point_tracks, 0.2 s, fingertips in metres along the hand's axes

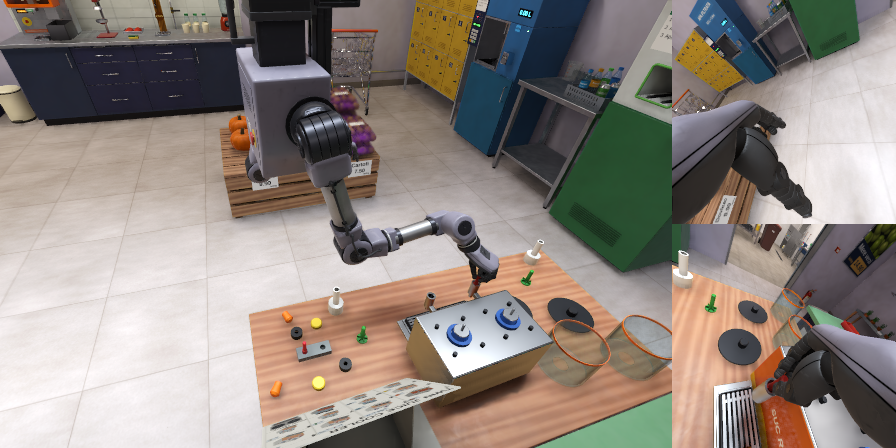R 462 169 1088, 1 78 63, 93 21 -29, 3, tips 14 36 124, 21 54 125, 5 53 125, -12 43 55, -28 40 51. L 50 -268 1487, -3 77 64, -65 48 -60, 96, tips 15 12 123, 26 -105 124, 5 -106 125, -16 -106 122, -40 -102 103. Base. Camera 1038, 3 -77 -64
0: (488.1, 248.3, 1.012)
1: (474.3, 274.5, 1.091)
2: (481.8, 276.3, 1.084)
3 thumb: (0.014, 0.036, 0.124)
4 index: (0.021, 0.054, 0.125)
5 middle: (0.005, 0.053, 0.125)
6 ring: (-0.012, 0.043, 0.055)
7 little: (-0.028, 0.040, 0.051)
10: (347.8, 137.1, 1.410)
11: (338.0, 167.3, 1.452)
12: (354.4, 157.6, 1.522)
13 thumb: (0.015, 0.012, 0.123)
14 index: (0.026, -0.105, 0.124)
15 middle: (0.005, -0.106, 0.125)
16 ring: (-0.016, -0.106, 0.122)
17 little: (-0.040, -0.102, 0.103)
base: (0.000, 0.000, 0.000)

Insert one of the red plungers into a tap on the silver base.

0: (487.4, 249.7, 1.016)
1: (474.2, 275.9, 1.094)
2: (480.7, 277.5, 1.089)
3 thumb: (0.017, 0.052, 0.119)
4 index: (0.020, 0.044, 0.121)
5 middle: (0.005, 0.046, 0.121)
6 ring: (-0.012, 0.044, 0.055)
7 little: (-0.027, 0.040, 0.051)
10: (347.8, 137.1, 1.410)
11: (337.9, 167.3, 1.452)
12: (354.4, 157.6, 1.521)
